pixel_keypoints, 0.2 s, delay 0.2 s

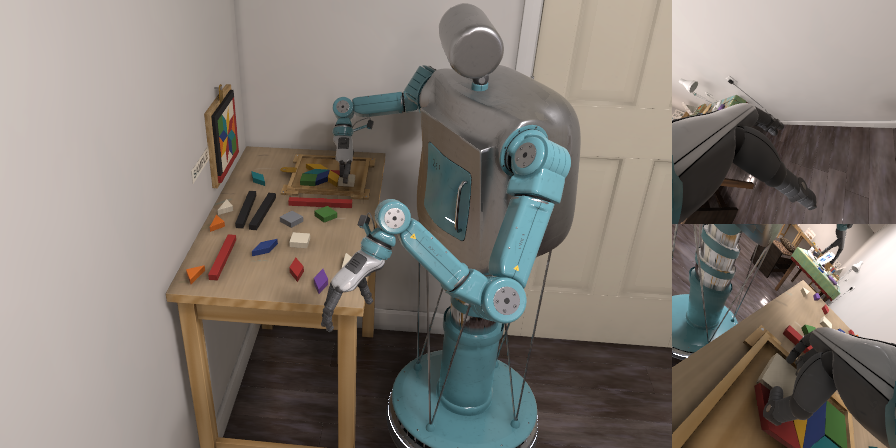R 35 -142 2180, 3 85 53, -11 53 -84, 28, tips 16 18 107, 16 76 108, 6 45 62. L 25 181 1426, 1 85 53, 76 -35 55, 96, tips 15 12 123, 21 -106 124, 4 -106 125. Base. Camera 1052, 0 -85 -53

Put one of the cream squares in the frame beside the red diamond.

R509382501510427503509440499t500498500i500501500m500500500
